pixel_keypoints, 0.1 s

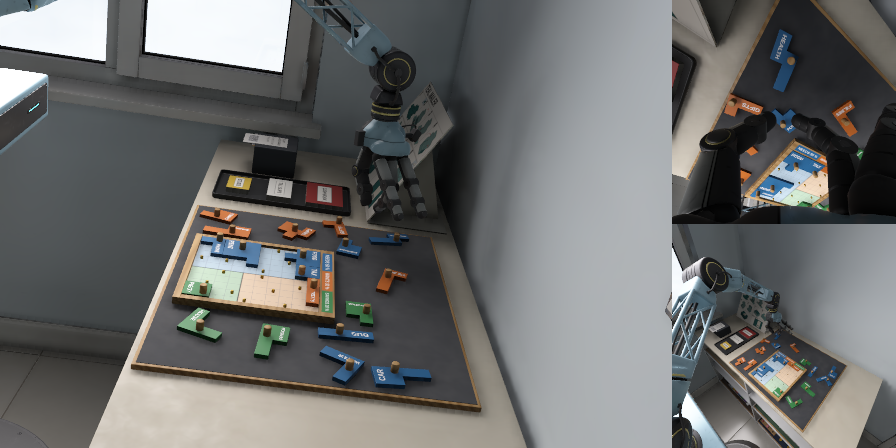R 78 -52 1654, -12 93 34, 54 35 -77, 20, tips 0 -23 176, 30 125 157, 0 20 178, -30 125 157. Base. Camera 706, 15 -91 -39

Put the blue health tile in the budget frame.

R554393511540469513550479508t500500500i500500500m500500500r500500500 B500500500
